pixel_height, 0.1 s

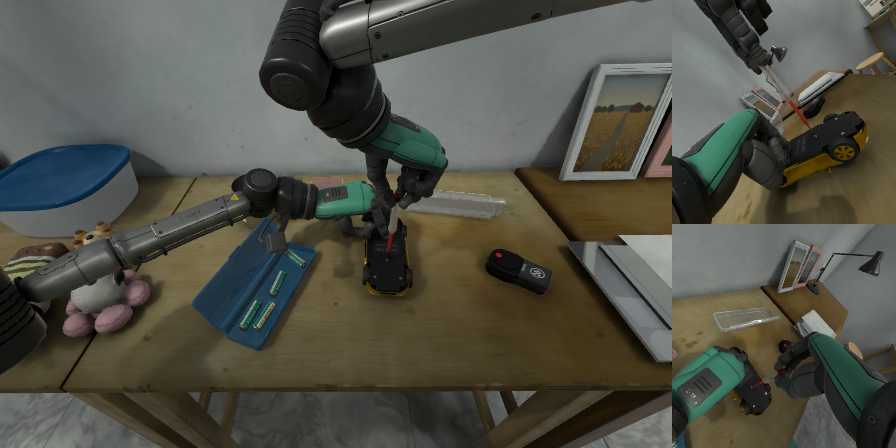R 75 239 319, 4 100 7, 94 -7 35, 2, tips 15 39 124, 24 57 126, 6 54 125, -10 43 56, -22 41 52. L 74 366 380, 59 80 6, -80 60 -5, 0, tips 21 -44 80, 17 -51 125, 6 -44 74, -10 -40 66, -22 -39 60. Base. Head 5 25. Camera 417, -2 67 75, 100 2 0

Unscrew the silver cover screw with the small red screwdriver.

R393192175488492500499t502510497i498491497m500499499r500500500l500500500 L382234048500500500500t500501500i499497500m500500500r500500500l500500501 B500500500 E499500
